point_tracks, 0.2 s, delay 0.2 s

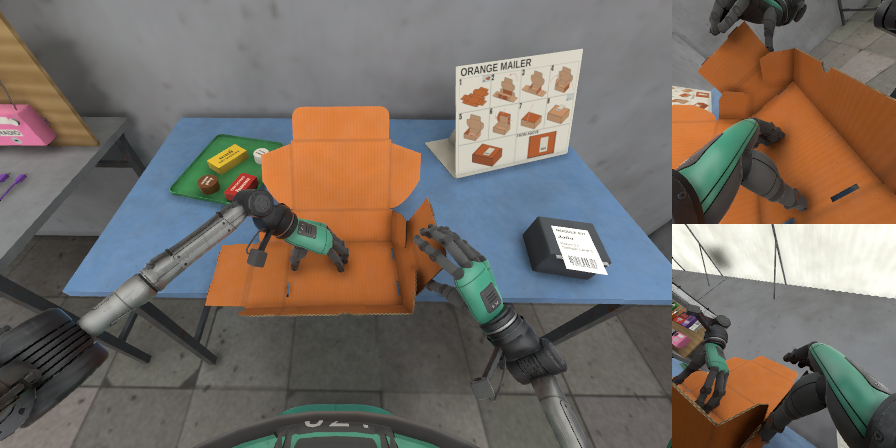R 162 70 519, -59 -35 73, -21 -81 -55, 96, tips 14 -13 122, 21 101 126, 3 107 125, -13 107 122, -28 101 104. L -42 97 646, 1 64 77, -100 1 1, 91, tips 15 7 124, 21 -99 126, 4 -99 124, -12 -101 122, -28 -100 105. Base. Head 0 48. Camera 577, 0 -63 -77
0: (486.6, 296.2, 0.432)
1: (424.0, 282.7, 0.552)
2: (421.6, 236.5, 0.487)
3: (0.014, -0.013, 0.122)
4: (0.021, 0.101, 0.126)
5: (0.003, 0.107, 0.125)
6: (-0.013, 0.107, 0.122)
7: (-0.028, 0.101, 0.104)
10: (312.9, 233.4, 0.554)
11: (292.6, 265.4, 0.647)
12: (341.1, 265.0, 0.646)
13: (0.015, 0.007, 0.124)
14: (0.021, -0.099, 0.126)
15: (0.004, -0.099, 0.124)
16: (-0.012, -0.101, 0.122)
17: (-0.028, -0.100, 0.105)
base: (0.000, 0.000, 0.000)
head: (-0.001, 0.836)

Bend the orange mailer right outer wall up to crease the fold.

0: (464.2, 288.8, 0.426)
1: (405.7, 277.1, 0.546)
2: (400.6, 229.6, 0.481)
3: (0.014, -0.016, 0.120)
4: (0.021, 0.105, 0.124)
5: (0.004, 0.107, 0.125)
7: (-0.028, 0.104, 0.102)
10: (313.0, 237.1, 0.562)
11: (292.4, 268.5, 0.653)
12: (339.6, 268.7, 0.653)
13: (0.015, 0.005, 0.125)
15: (0.004, -0.100, 0.126)
head: (-0.001, 0.834)
